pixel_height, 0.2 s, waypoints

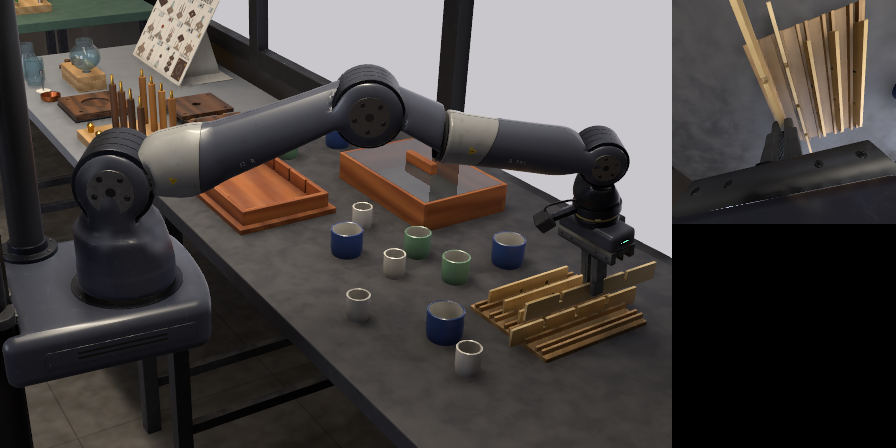R 413 696 1229, 13 99 9, -51 -1 86, 4. Base. Camera 790, 1 44 90, 100 -3 0

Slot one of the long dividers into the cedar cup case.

R514245113500532500496
